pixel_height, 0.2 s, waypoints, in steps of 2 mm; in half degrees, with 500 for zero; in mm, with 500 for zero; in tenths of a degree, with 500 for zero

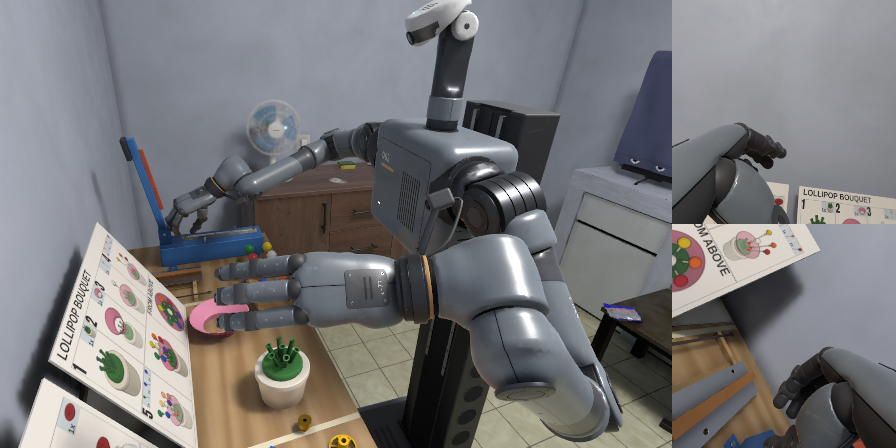R -401 498 981, -35 93 13, -76 -20 -62, 27, tips 16 25 124, 25 69 125, 6 69 125, -13 40 67. L -52 240 352, -65 52 55, 75 33 57, 96, tips 17 13 122, 29 -106 123, 6 -107 125, -18 -107 121. Base. Camera 1415, 2 42 91, 100 -5 0

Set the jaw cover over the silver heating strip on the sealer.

R180232456489531506499t500500500i500500500m500500500r500500500 L276284587 B500500500
